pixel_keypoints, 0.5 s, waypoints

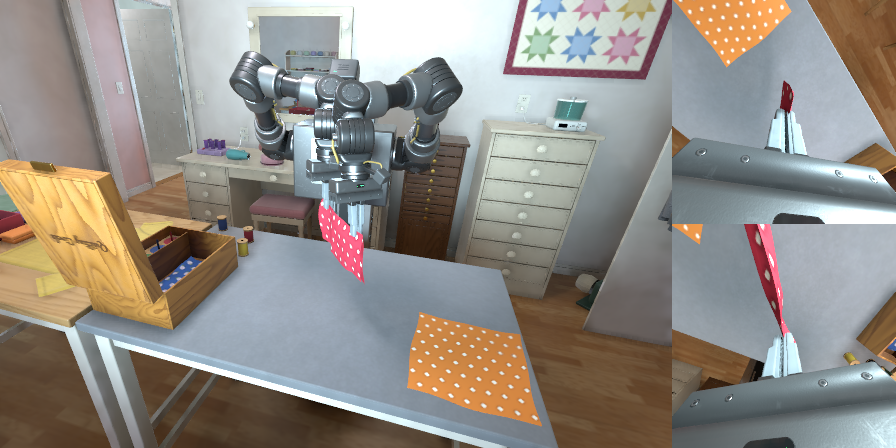R -20 -55 902, -2 92 40, -92 14 -36, 2. L 47 15 759, 4 96 28, -92 14 -36, 2. Base. Camera 590, 3 -91 -42

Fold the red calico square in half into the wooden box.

R492403500494468499490469502 L518430500517508502523507499 B500500325
